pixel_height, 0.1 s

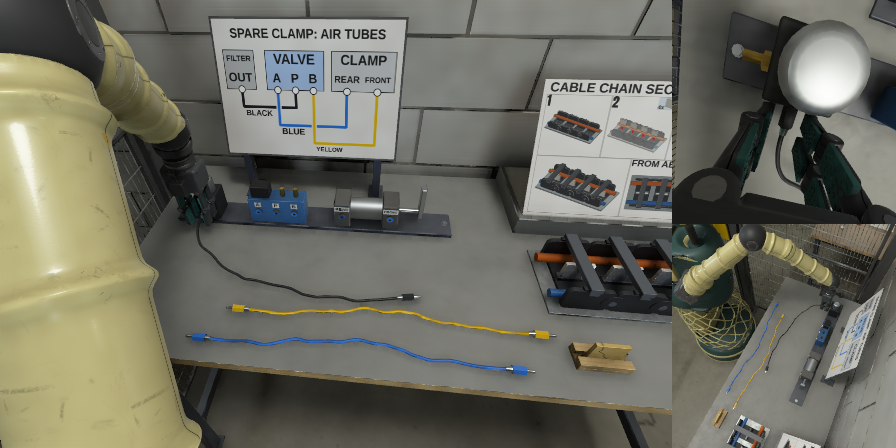R -344 588 641, -1 100 1, 99 1 -12, 33. Camera 651, -2 70 71, 100 3 0

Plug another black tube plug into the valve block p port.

R198210074500500500499
